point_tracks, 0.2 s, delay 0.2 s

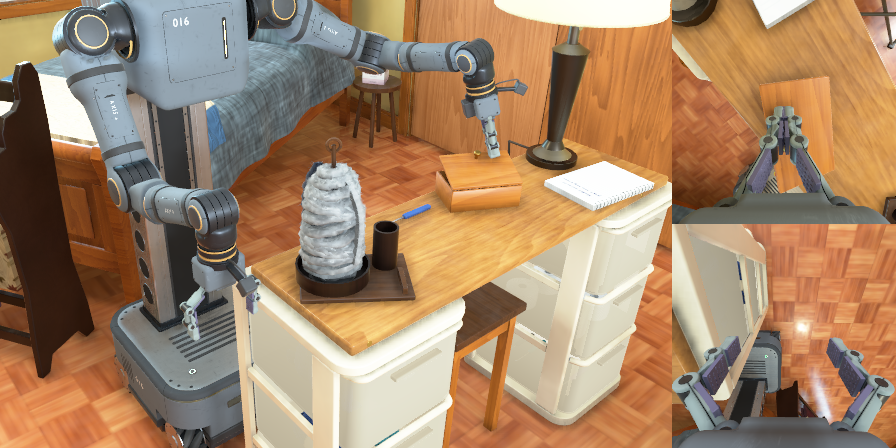R -199 177 1211, -1 86 51, -78 31 -55, 106. L 366 -173 1591, 29 83 48, 8 48 -87, 0. Camera 1462, 1 -86 -51
0: (218.0, 266.5, 1.151)
1: (252.9, 309.3, 1.246)
2: (191.3, 337.0, 1.177)
10: (482.8, 101.7, 1.534)
11: (493.5, 150.5, 1.583)
12: (491.0, 147.2, 1.600)

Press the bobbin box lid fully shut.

0: (217.8, 266.6, 1.151)
1: (252.9, 309.3, 1.246)
2: (191.3, 337.1, 1.177)
10: (482.2, 114.6, 1.551)
11: (490.0, 161.9, 1.606)
12: (487.7, 158.0, 1.623)
